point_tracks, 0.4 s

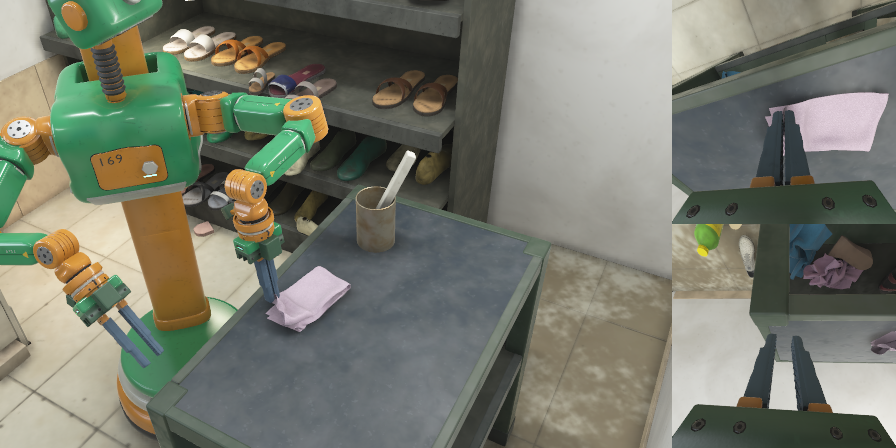R -308 215 1075, 63 77 9, 59 -55 59, 18. L -119 129 1206, 14 84 52, 68 -46 57, 2. Camera 877, -4 -79 -62
0: (100.1, 298.3, 1.065)
1: (139.6, 361.2, 1.064)
2: (157.2, 345.6, 1.087)
10: (257.7, 239.0, 1.143)
11: (275.0, 289.6, 1.212)
12: (266.3, 295.7, 1.200)

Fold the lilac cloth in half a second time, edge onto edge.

0: (100.2, 298.4, 1.065)
1: (139.7, 361.2, 1.064)
2: (157.3, 345.6, 1.087)
10: (257.9, 239.1, 1.142)
11: (275.0, 289.5, 1.211)
12: (267.2, 295.3, 1.200)
